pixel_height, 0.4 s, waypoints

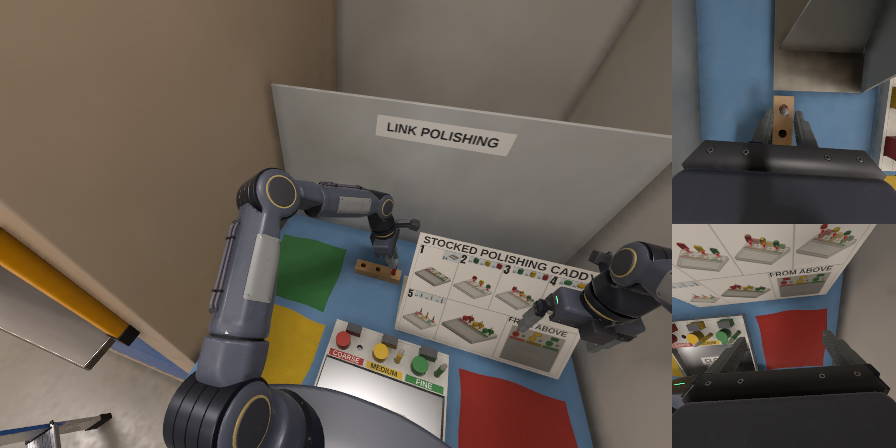R 430 534 207, 0 100 1, 95 0 -32, 110. L 177 692 498, 32 94 -13, -36 0 -93, 29. Base. Camera 786, 0 73 69, 100 0 0

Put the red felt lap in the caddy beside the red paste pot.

R556334253 L394266065501499500500 B500500500
